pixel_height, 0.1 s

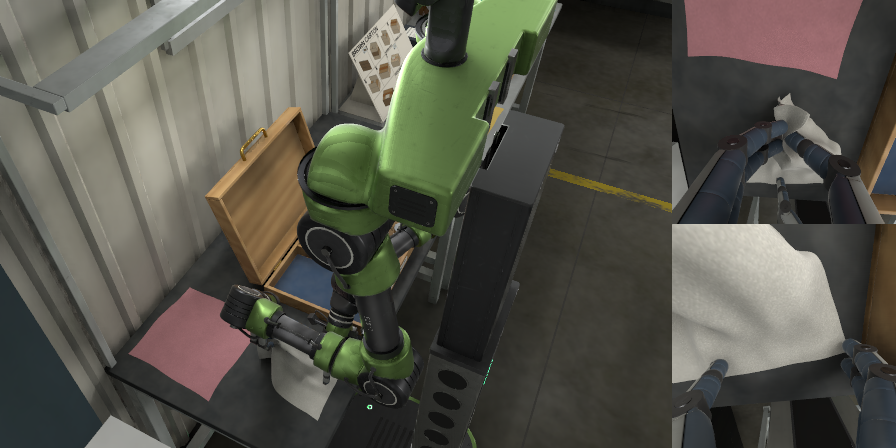R 5 1334 803, 1 100 2, 44 -2 90, 124, tips 0 -71 146, 12 70 147, -12 71 147. L -169 1255 803, 0 100 0, 45 0 89, 0, tips 0 9 146, 12 -5 148, -12 -6 147. Base. Camera 1357, 0 73 69, 100 0 0

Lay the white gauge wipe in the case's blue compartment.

R337357023500500500500t500501500i500500500m500499500 L267338102t500476487i500520490m500518491 B500500500
